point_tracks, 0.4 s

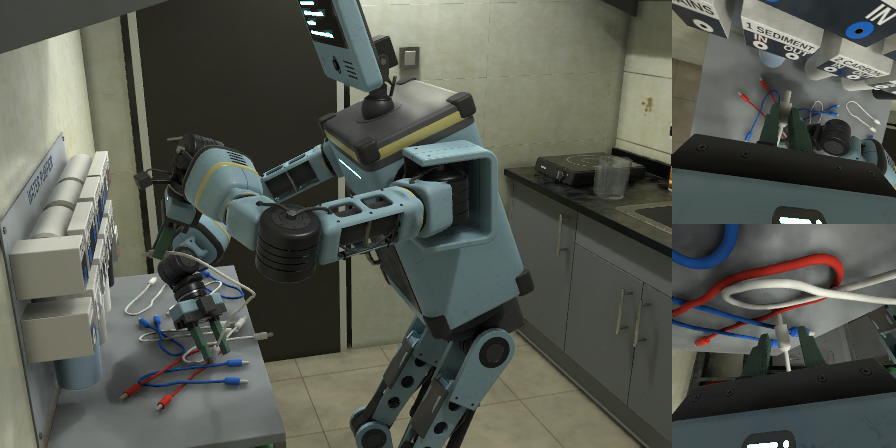R -258 274 1479, 44 87 -23, 65 -13 75, 38. L -342 50 1329, -45 85 29, -25 -43 87, 14. Base. Camera 1532, -1 -95 -31
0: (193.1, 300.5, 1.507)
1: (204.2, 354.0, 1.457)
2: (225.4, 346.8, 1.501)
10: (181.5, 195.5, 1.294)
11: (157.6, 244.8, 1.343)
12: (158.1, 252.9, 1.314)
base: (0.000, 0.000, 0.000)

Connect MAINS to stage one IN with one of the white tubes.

0: (193.0, 300.4, 1.508)
1: (210.6, 351.7, 1.471)
2: (219.1, 348.9, 1.488)
10: (181.3, 195.5, 1.293)
11: (157.7, 246.4, 1.337)
12: (158.0, 251.3, 1.320)
